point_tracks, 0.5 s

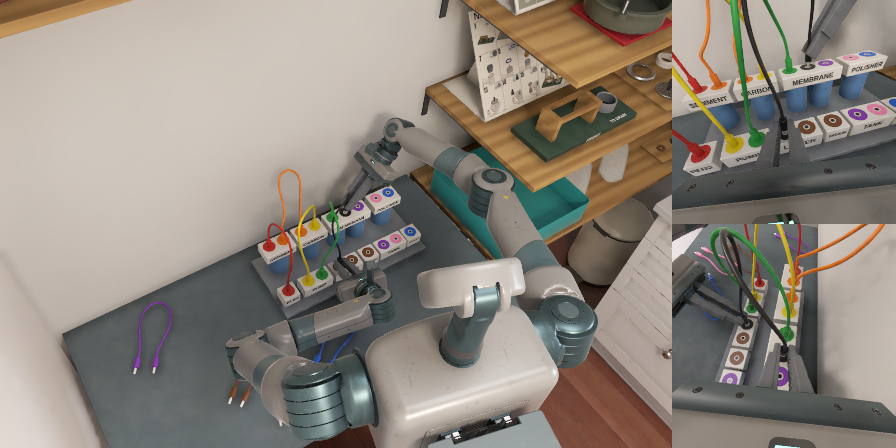R 34 -59 1837, -54 74 40, -54 -67 51, 13. L 15 113 1801, -37 -35 86, 92 -30 27, 13. Base. Camera 1559, 3 -62 -78
0: (370.3, 170.4, 1.789)
1: (350.0, 206.4, 1.828)
2: (343.7, 198.8, 1.845)
10: (357.1, 281.3, 1.698)
11: (345.5, 261.3, 1.806)
12: (334.8, 265.0, 1.797)
base: (0.000, 0.000, 0.000)

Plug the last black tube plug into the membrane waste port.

0: (370.1, 171.7, 1.793)
1: (348.7, 206.1, 1.836)
2: (344.8, 201.5, 1.846)
10: (357.0, 282.4, 1.702)
11: (343.4, 263.0, 1.808)
12: (336.9, 265.3, 1.802)
